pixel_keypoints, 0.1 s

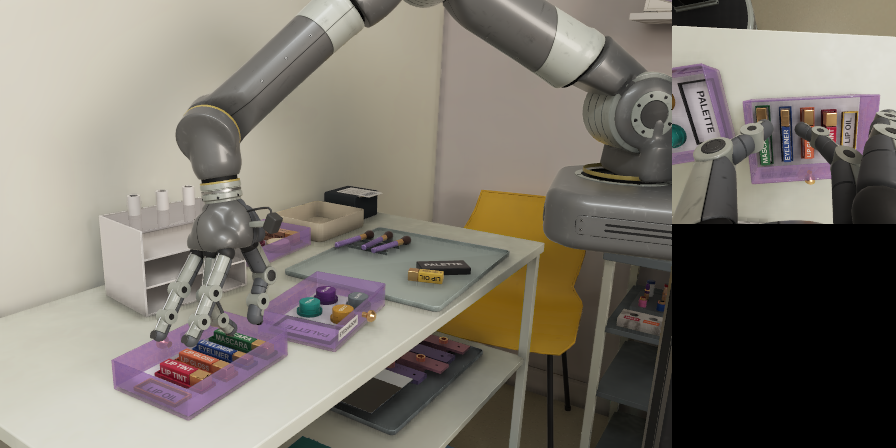R -142 137 928, 14 98 11, -61 18 -77, 29, tips 0 -27 176, 30 120 161, 0 25 178, -30 124 157. Base. Camera 460, 1 -96 -26

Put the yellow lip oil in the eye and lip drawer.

R408482521437589519407603525t500499500i500504496m500501500r500501500 B500500500
